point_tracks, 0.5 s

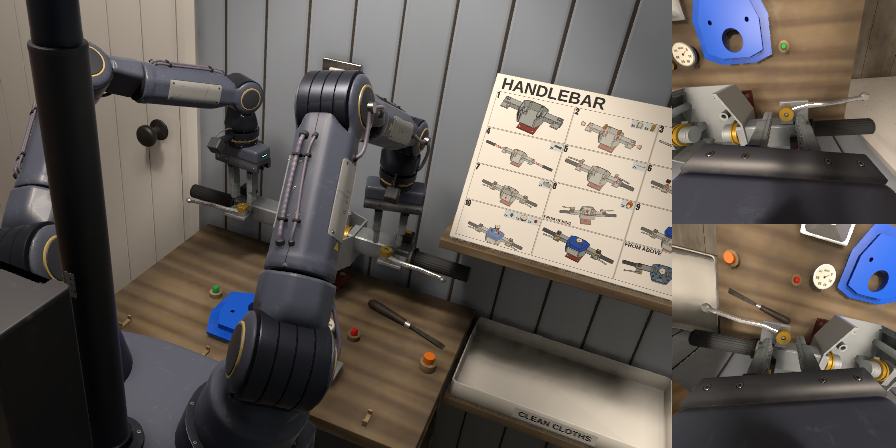R 102 26 1268, -9 84 54, -99 -14 5, 34. L -197 -63 1370, -5 86 51, -84 -32 45, 34. Base. Camera 850, 9 -86 -50
0: (395.3, 183.3, 1.203)
1: (400.5, 238.3, 1.266)
2: (373.1, 234.4, 1.269)
10: (241.4, 141.3, 1.310)
11: (233.0, 189.7, 1.382)
12: (252.3, 197.1, 1.358)
base: (0.000, 0.000, 0.000)

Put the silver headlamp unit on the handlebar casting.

0: (399.3, 192.5, 1.168)
1: (406.1, 235.2, 1.267)
2: (366.3, 247.1, 1.223)
10: (245.7, 148.0, 1.269)
11: (237.5, 202.5, 1.328)
12: (267.7, 200.1, 1.331)
